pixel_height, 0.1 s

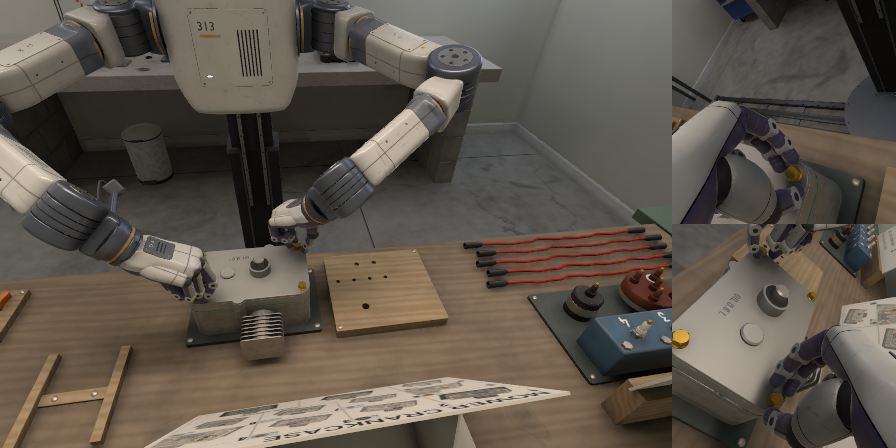R -235 486 397, 3 100 0, 99 -3 17, 17, tips 15 31 124, 24 63 125, 6 63 125, -10 40 66, -22 39 60. L -63 485 526, -4 100 3, 81 5 -59, 16, tips 16 -31 124, 24 -63 125, 7 -63 125, -10 -40 66, -22 -39 60. Base. Camera 604, 2 63 77, 100 -3 0

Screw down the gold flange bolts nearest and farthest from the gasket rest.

R191292118500450500501t500500500i500500500m500500500r500500500l500500500 L297243118499449501501t500500500i500500500m499500500r500500500l500500500 B500500500
